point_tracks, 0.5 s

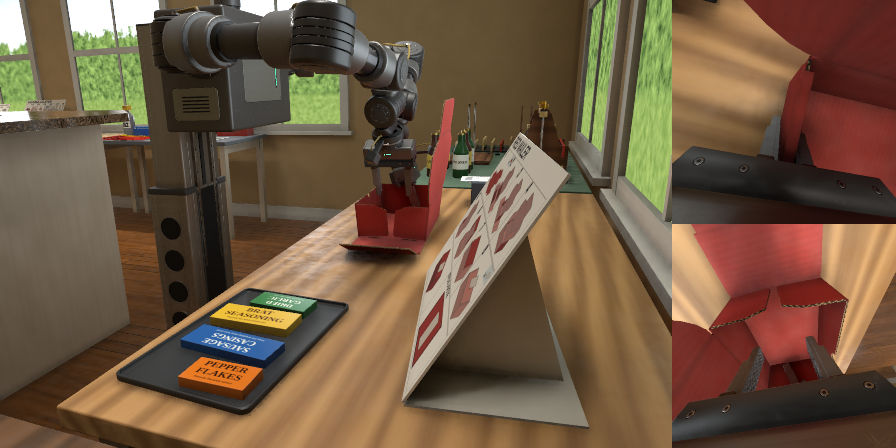R 135 -81 1169, 15 79 59, -95 -4 30, 60. L 225 -48 1375, 32 94 15, -31 25 -91, 12. Base. Camera 1146, -3 -96 -26
0: (388.0, 142.8, 1.098)
1: (409.7, 188.5, 1.157)
2: (376.1, 188.0, 1.180)
10: (403.4, 164.2, 1.357)
11: (415.4, 207.0, 1.361)
12: (417.4, 204.4, 1.390)
base: (0.000, 0.000, 0.000)

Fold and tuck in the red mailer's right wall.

0: (385.6, 150.0, 1.011)
1: (400.1, 196.7, 1.083)
2: (379.7, 203.2, 1.073)
10: (403.6, 168.5, 1.362)
11: (417.0, 210.7, 1.364)
12: (418.8, 208.0, 1.393)
